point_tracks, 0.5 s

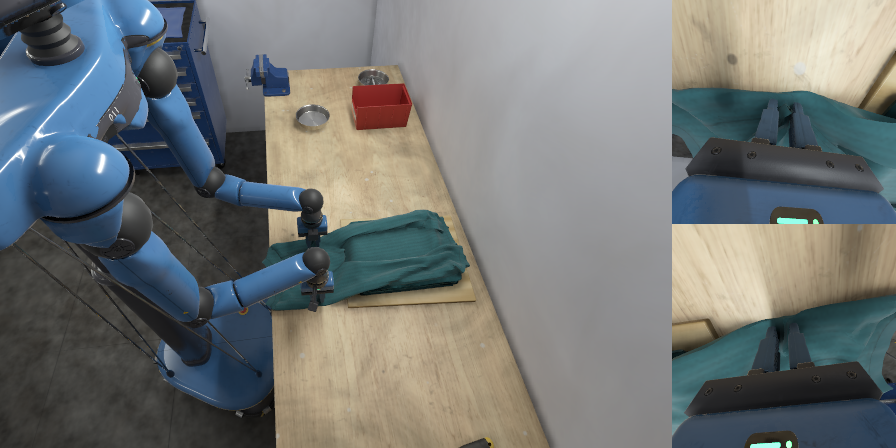R -58 230 1180, -2 58 81, -99 7 -8, 17. L -79 63 1298, -2 59 81, 99 -8 8, 20. Base. Camera 1991, 3 -58 -81
0: (315.8, 278.6, 1.083)
1: (322.5, 295.9, 1.182)
2: (310.6, 296.9, 1.179)
10: (311.1, 220.8, 1.200)
11: (317.9, 240.9, 1.299)
12: (306.3, 241.9, 1.296)
base: (0.000, 0.000, 0.000)

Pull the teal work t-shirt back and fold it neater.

0: (316.0, 279.0, 1.084)
1: (321.0, 296.3, 1.183)
2: (312.1, 297.0, 1.180)
10: (311.2, 221.4, 1.203)
11: (316.3, 241.5, 1.302)
12: (307.6, 242.2, 1.299)
